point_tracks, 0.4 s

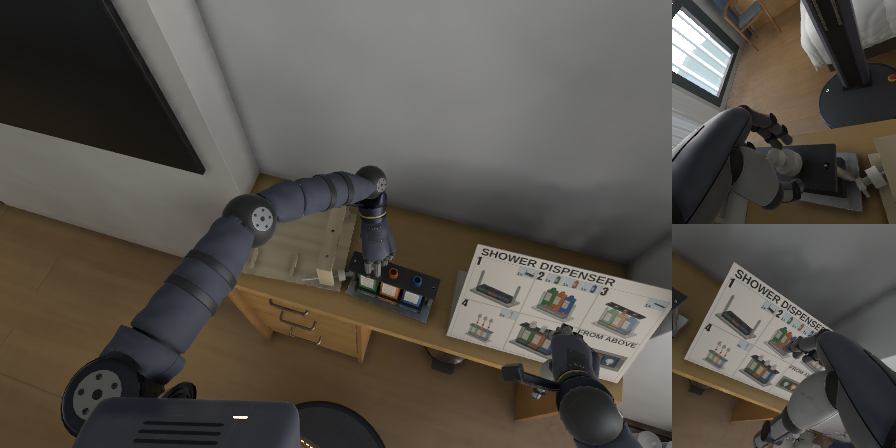R 382 255 805, 6 46 89, 42 -81 40, 96, tips 15 -12 123, 21 106 124, 4 106 125, -13 107 122, -28 104 102. L 85 93 1082, 5 46 89, -13 -88 47, 43, tips 15 -17 124, 24 -76 126, 6 -76 126, -10 -40 66, -22 -39 59. Base. Camera 1995, -6 -46 -89
0: (571.1, 348.8, 0.698)
1: (535.9, 393.0, 0.782)
2: (550.8, 333.4, 0.828)
3: (0.015, -0.012, 0.123)
4: (0.021, 0.106, 0.124)
5: (0.004, 0.106, 0.125)
6: (-0.013, 0.107, 0.122)
7: (-0.028, 0.104, 0.102)
10: (370.3, 240.0, 0.975)
11: (367.4, 249.3, 1.096)
12: (371.7, 272.9, 1.067)
13: (0.015, -0.017, 0.124)
14: (0.024, -0.076, 0.126)
15: (0.006, -0.076, 0.126)
16: (-0.010, -0.040, 0.066)
17: (-0.022, -0.039, 0.059)
base: (0.000, 0.000, 0.000)

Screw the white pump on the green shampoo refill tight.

0: (571.1, 348.7, 0.698)
1: (535.9, 392.9, 0.782)
2: (550.9, 333.3, 0.828)
10: (370.2, 240.3, 0.976)
11: (367.3, 249.5, 1.097)
12: (371.6, 273.1, 1.067)
13: (0.015, -0.018, 0.124)
17: (-0.021, -0.039, 0.059)
